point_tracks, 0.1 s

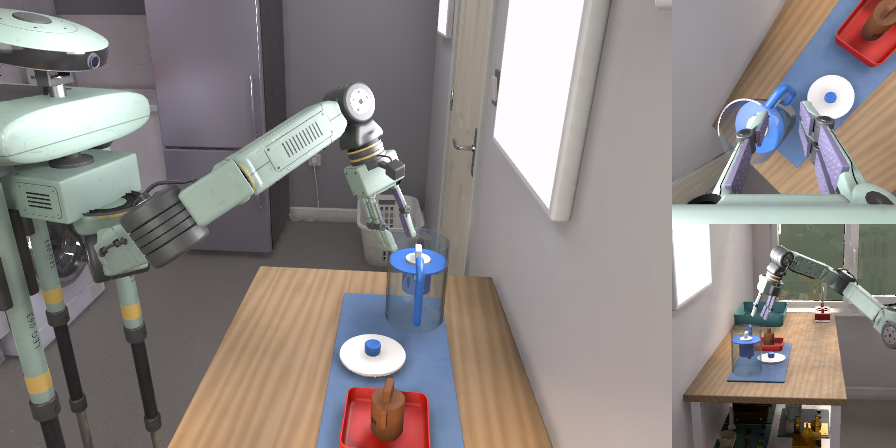R 111 18 952, 37 89 26, -82 44 -37, 40. Base. Camera 615, 0 -92 -39
0: (373.1, 172.4, 0.921)
1: (408.8, 225.8, 0.963)
2: (383.3, 240.7, 0.941)
base: (0.000, 0.000, 0.000)

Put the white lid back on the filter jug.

0: (353.1, 199.2, 0.916)
1: (395.6, 247.5, 0.957)
2: (375.0, 266.4, 0.922)
